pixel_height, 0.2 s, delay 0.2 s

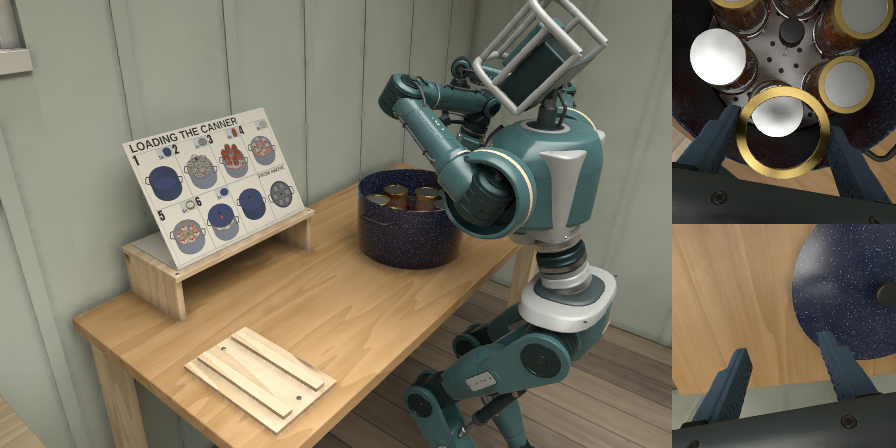R 394 515 1693, 1 100 0, -83 1 56, 58. L 325 535 1378, -32 95 4, 17 1 99, 72. Base. Camera 765, 0 45 89, 100 -1 0

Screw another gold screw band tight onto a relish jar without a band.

L447187190500500500490 B500500500
